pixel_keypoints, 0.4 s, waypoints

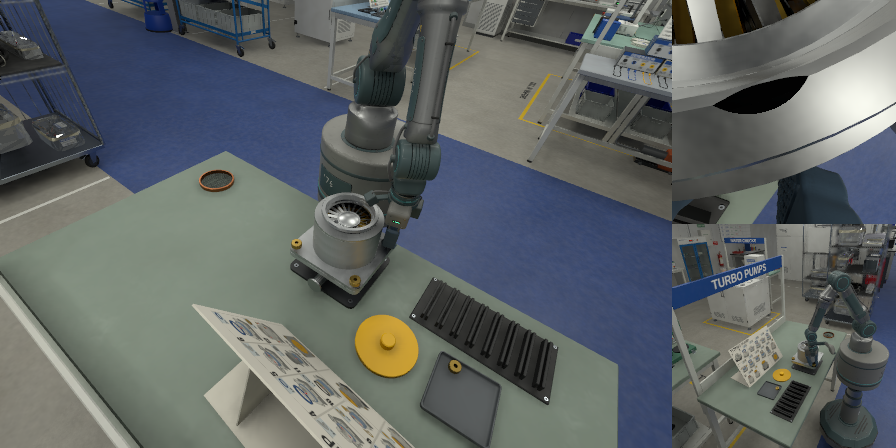R 142 24 792, -4 59 81, 33 -76 56, 24. Base. Camera 647, 10 -72 -69

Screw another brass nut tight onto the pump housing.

R564470495551529489557502500 B500500500
